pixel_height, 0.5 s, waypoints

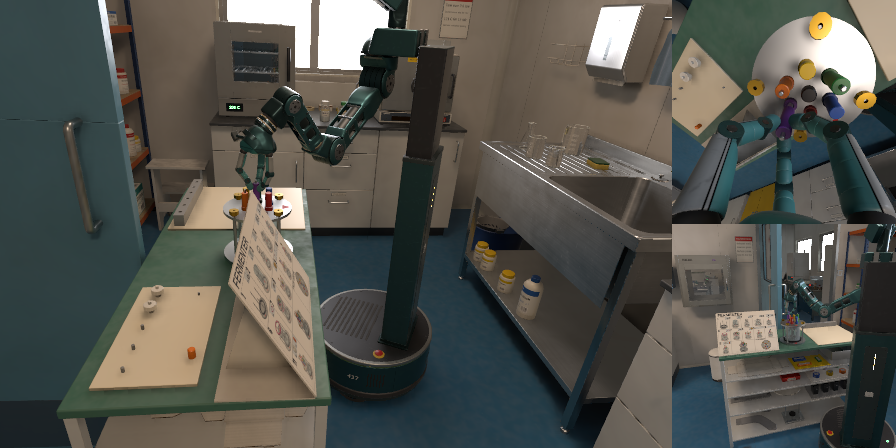R -201 417 1110, -8 99 -12, 90 12 42, 13, tips 0 -14 152, 13 8 152, -13 8 152. Base. Camera 655, 2 43 90, 100 -5 0

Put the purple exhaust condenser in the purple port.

R255191220500500500488t500515492i479489486m520488487 B500500500
